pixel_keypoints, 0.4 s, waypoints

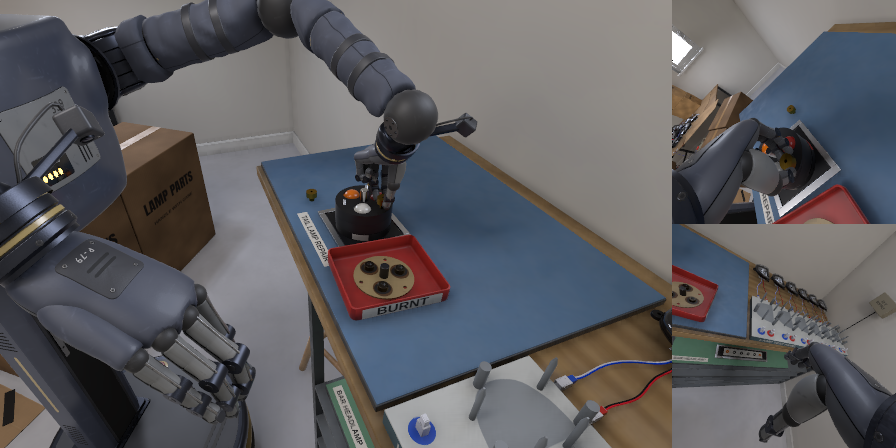R -135 117 328, -1 81 59, 98 11 -14, 96, tips 15 -12 123, 21 106 124, 4 106 125, -13 107 122, -28 104 102. L 90 -50 732, -1 81 59, 23 57 -79, 16, tips 15 -31 124, 24 -63 125, 6 -62 125, -9 -40 61, -21 -39 55. Base. Camera 497, 1 -81 -59

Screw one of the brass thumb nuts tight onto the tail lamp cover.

R298545500 L552370499544463510549456490t501485495i499509497m500507497r499499496l500499498 B500500500
